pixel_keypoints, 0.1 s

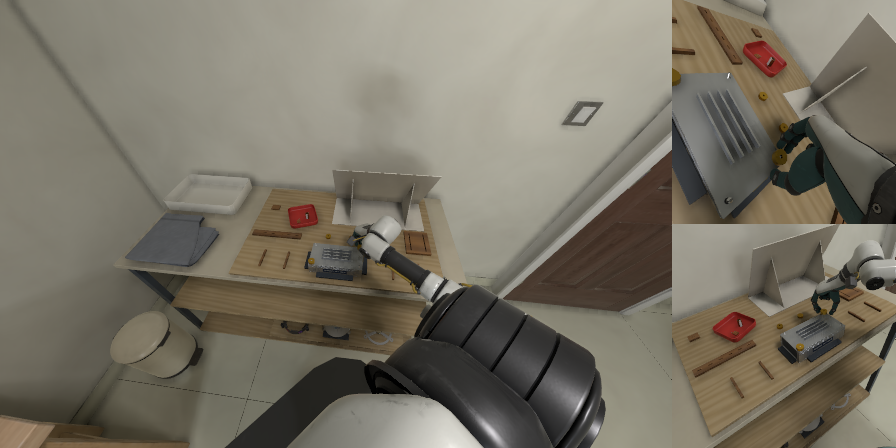R 98 90 864, 1 70 71, -36 -66 66, 31, tips 15 24 124, 24 70 125, 6 70 125, -10 40 65, -21 39 59. Base. Head -39 45. Camera 760, 0 -70 -71

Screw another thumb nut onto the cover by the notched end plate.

R526500499529538503519527495t500500500i500500500m500501500r500500501l501500501 B500500500
